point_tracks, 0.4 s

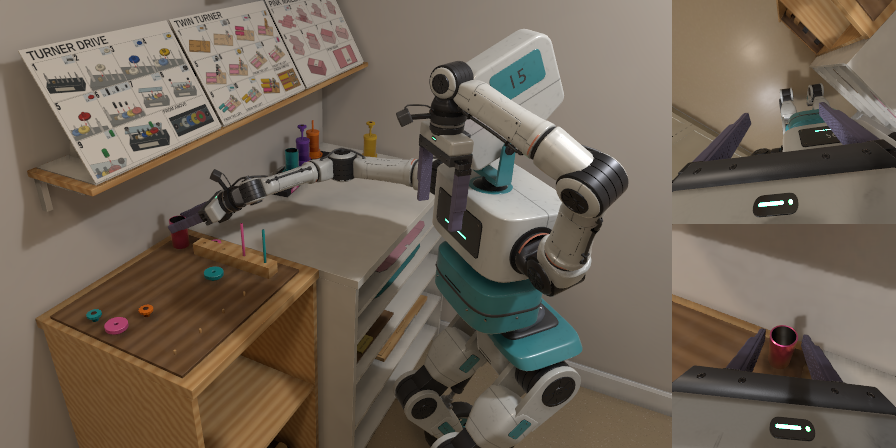R -450 -6 1653, -86 32 39, 21 -47 86, 68. L 205 -30 1152, 0 88 48, -31 -46 83, 128. Base. Camera 876, 0 -88 -48
0: (211.3, 207.2, 1.606)
1: (171.8, 228.2, 1.616)
2: (185.4, 214.0, 1.691)
10: (443.1, 151.8, 1.095)
11: (421.4, 192.6, 1.214)
12: (455.3, 224.9, 1.091)
base: (0.000, 0.000, 0.000)

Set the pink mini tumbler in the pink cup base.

0: (210.9, 209.5, 1.611)
1: (171.5, 230.4, 1.620)
2: (185.1, 216.1, 1.695)
10: (443.2, 151.8, 1.095)
11: (421.5, 192.6, 1.214)
12: (455.3, 224.9, 1.091)
